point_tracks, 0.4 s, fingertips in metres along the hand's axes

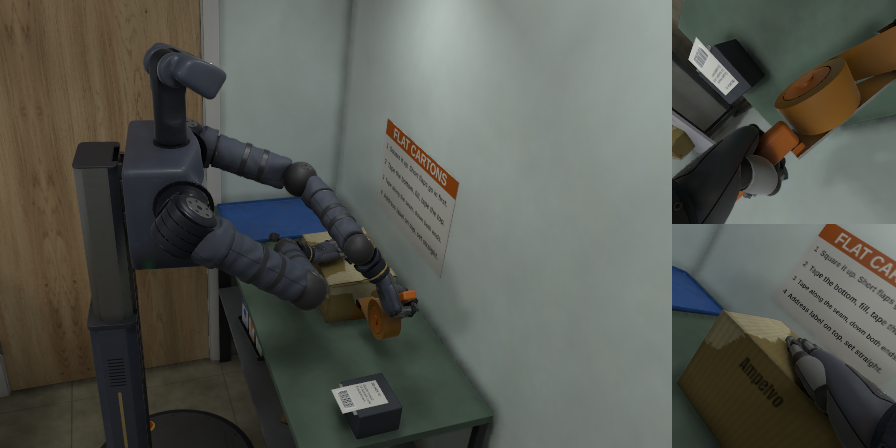R -19 134 1918, 26 66 70, 73 -62 31, 29, tips 51 105 74, 27 144 97, 4 153 102, -18 145 97, -40 124 84. L 208 204 1576, 91 21 35, 18 -98 10, 0, tips 16 -58 110, 20 -39 78, 5 -34 76, -8 -27 73, -18 -28 72. Base. Camera 1153, 8 -86 -50
0: (317.5, 241.8, 1.834)
1: (322.8, 272.1, 1.911)
2: (334.5, 261.9, 1.926)
3 thumb: (0.051, 0.105, 0.074)
4 index: (0.027, 0.144, 0.097)
5 middle: (0.004, 0.153, 0.102)
6 ring: (-0.018, 0.145, 0.097)
7 little: (-0.040, 0.124, 0.084)
10: (375.3, 296.3, 1.534)
11: (418.8, 300.4, 1.577)
12: (417.4, 308.4, 1.575)
13 thumb: (0.016, -0.058, 0.110)
14 index: (0.020, -0.039, 0.078)
15 middle: (0.005, -0.034, 0.076)
16 ring: (-0.008, -0.027, 0.073)
17 little: (-0.018, -0.028, 0.072)
base: (0.000, 0.000, 0.000)

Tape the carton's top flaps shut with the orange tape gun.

0: (318.4, 243.9, 1.837)
1: (323.1, 274.4, 1.913)
2: (334.2, 265.3, 1.927)
3 thumb: (0.051, 0.104, 0.076)
4 index: (0.026, 0.141, 0.099)
5 middle: (0.002, 0.148, 0.107)
6 ring: (-0.018, 0.142, 0.100)
7 little: (-0.040, 0.125, 0.083)
10: (375.2, 307.8, 1.543)
11: (418.0, 311.4, 1.588)
12: (416.4, 319.2, 1.587)
13 thumb: (0.016, -0.077, 0.097)
14 index: (0.020, -0.035, 0.071)
15 middle: (0.006, -0.032, 0.071)
16 ring: (-0.009, -0.028, 0.069)
17 little: (-0.016, -0.028, 0.068)
